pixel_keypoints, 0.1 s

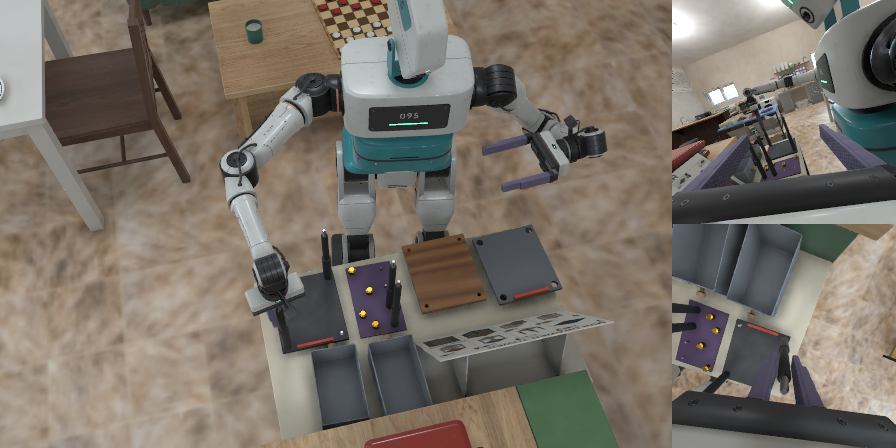R -136 234 1766, 3 52 86, -92 35 -18, 27. L 408 -142 1810, -97 25 -4, -21 -72 67, 128. Base. Camera 1819, -3 -52 -85

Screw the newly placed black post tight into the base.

R440608500450629503439649497 L703398500648388500669445500
